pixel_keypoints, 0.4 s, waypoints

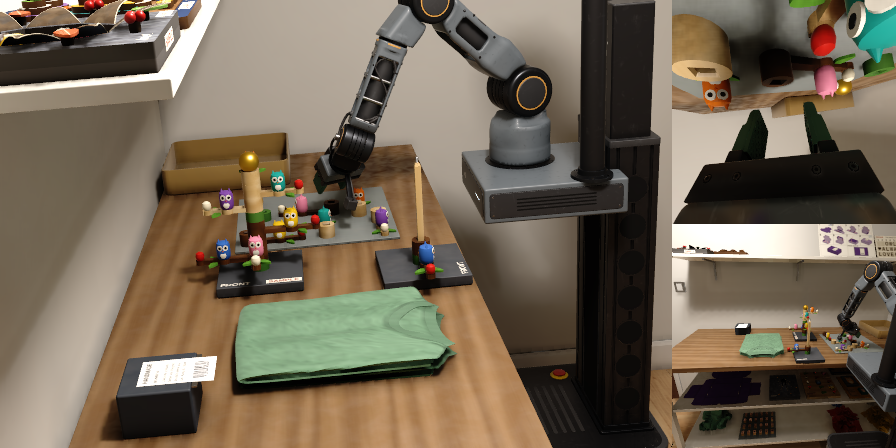R -14 -97 2272, -30 41 86, -89 22 -41, 46. Base. Camera 1594, -8 -94 -34

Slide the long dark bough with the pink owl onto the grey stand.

R511424508505454508480463506 B500500500
